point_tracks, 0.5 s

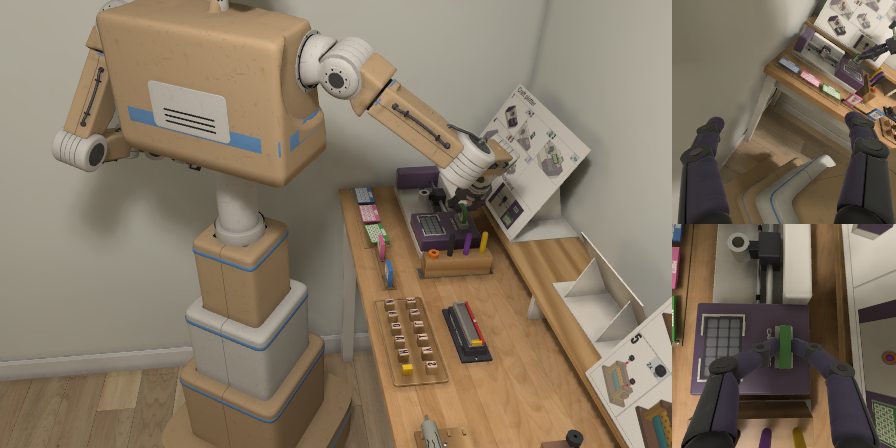R 354 -42 1579, -3 39 92, 100 -6 6, 7, tips 0 -11 145, 0 12 146. L -287 -161 1639, 84 22 50, 48 12 -87, 126, tips 0 75 146, 0 -74 147. Base. Camera 1805, 1 -81 -58
0: (473.6, 188.5, 1.469)
1: (457.8, 208.1, 1.578)
2: (467.2, 207.6, 1.580)
3: (0.000, -0.011, 0.145)
4: (0.000, 0.012, 0.146)
10: (195.6, 155.8, 1.579)
11: (244.3, 168.2, 1.575)
12: (227.6, 166.4, 1.702)
13: (0.000, 0.075, 0.146)
14: (0.000, -0.074, 0.147)
base: (0.000, 0.000, 0.000)

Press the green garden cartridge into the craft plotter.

0: (473.7, 188.1, 1.468)
1: (447.9, 208.4, 1.576)
2: (477.2, 206.7, 1.581)
3: (0.000, -0.041, 0.145)
4: (0.000, 0.041, 0.146)
10: (195.6, 155.9, 1.579)
11: (244.4, 168.2, 1.575)
12: (227.6, 166.4, 1.702)
